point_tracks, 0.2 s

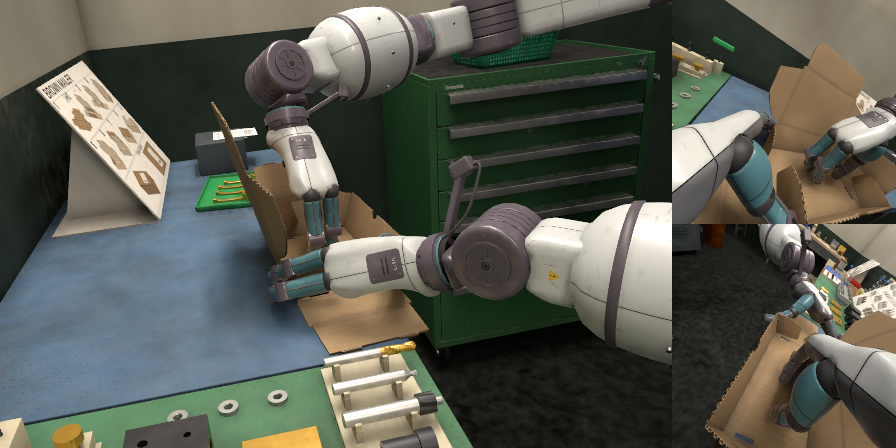R -26 19 925, 5 86 52, 24 49 -84, 38, tips 21 29 154, 30 87 154, 6 87 154. L 10 59 814, -21 14 97, 96 -18 23, 119, tips 19 36 136, 29 -151 138, 6 -152 138. Base. Camera 1243, -9 -92 -38
0: (312.7, 164.8, 0.863)
1: (314.2, 226.3, 0.949)
2: (322.4, 245.4, 0.901)
3: (0.021, 0.029, 0.154)
4: (0.030, 0.087, 0.154)
5: (0.006, 0.087, 0.154)
10: (365.0, 259.2, 0.698)
11: (390.4, 256.7, 0.830)
12: (292.2, 277.4, 0.798)
13: (0.019, 0.036, 0.136)
14: (0.029, -0.151, 0.138)
15: (0.006, -0.152, 0.138)
base: (0.000, 0.000, 0.000)

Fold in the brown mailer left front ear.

0: (314.1, 175.0, 0.867)
1: (314.2, 232.6, 0.959)
2: (324.0, 256.2, 0.903)
4: (0.030, 0.108, 0.155)
5: (0.006, 0.087, 0.155)
10: (359.9, 259.1, 0.701)
11: (385.2, 256.7, 0.834)
12: (287.6, 277.9, 0.800)
13: (0.022, 0.034, 0.138)
14: (0.030, -0.151, 0.139)
15: (0.006, -0.153, 0.137)
